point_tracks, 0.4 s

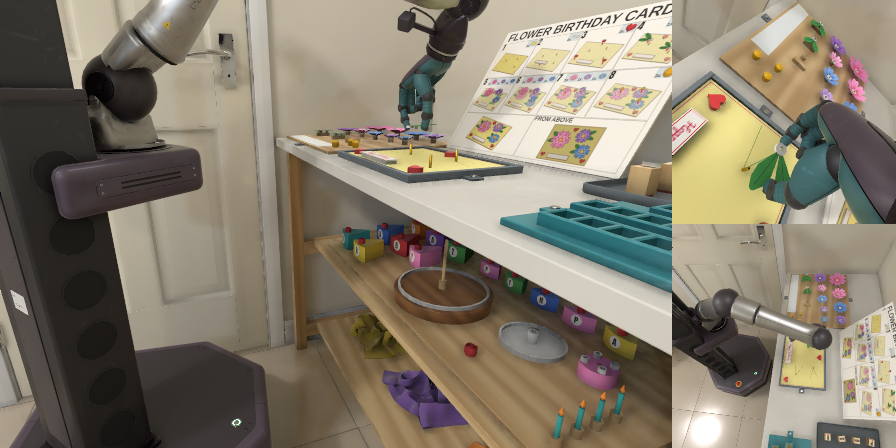R 163 -208 795, 3 96 27, -42 -24 87, 28, tips 15 15 124, 15 73 125, 7 44 71, -9 41 63, -22 40 57. Base. Camera 901, 0 -95 -31
0: (415.4, 60.1, 0.762)
1: (421.1, 122.7, 0.773)
2: (407.0, 122.5, 0.816)
3: (0.015, 0.015, 0.124)
4: (0.015, 0.073, 0.125)
5: (0.007, 0.044, 0.071)
6: (-0.009, 0.041, 0.063)
7: (-0.022, 0.040, 0.057)
base: (0.000, 0.000, 0.000)

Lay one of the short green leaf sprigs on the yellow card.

0: (452.1, 58.9, 0.677)
1: (455.4, 129.0, 0.695)
2: (442.5, 128.7, 0.724)
3: (0.016, 0.018, 0.124)
4: (0.015, 0.070, 0.125)
6: (-0.010, 0.041, 0.063)
7: (-0.021, 0.040, 0.057)
